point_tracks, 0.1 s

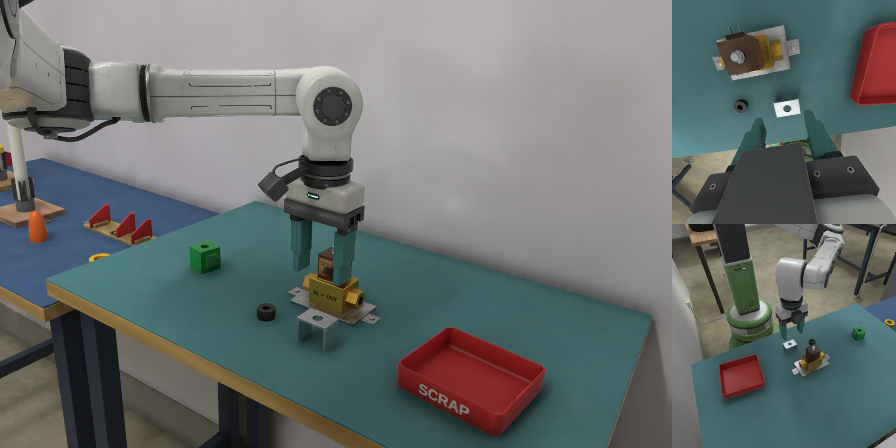R -20 58 807, -5 93 37, 83 24 -50, 56. Camera 460, 5 -93 -36
0: (324.2, 181.1, 0.763)
1: (298.0, 258.1, 0.826)
2: (343.9, 273.7, 0.788)

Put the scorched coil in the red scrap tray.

0: (333.8, 152.2, 0.798)
1: (307.9, 228.2, 0.861)
2: (352.3, 241.8, 0.823)
